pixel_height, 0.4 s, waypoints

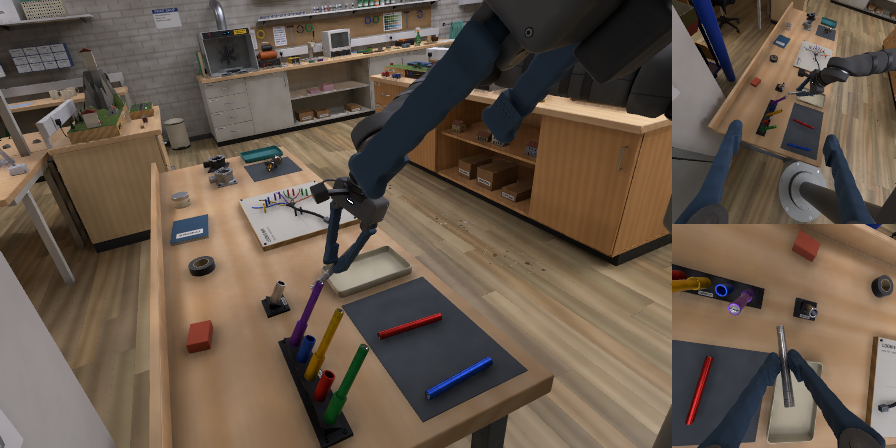R -43 420 637, -39 92 3, -64 -29 71, 13. L 71 95 292, -35 73 58, 84 -3 55, 124. Camera 524, -5 47 88, 99 10 0

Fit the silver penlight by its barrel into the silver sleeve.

R309244137550482477487 L441144429500500500500
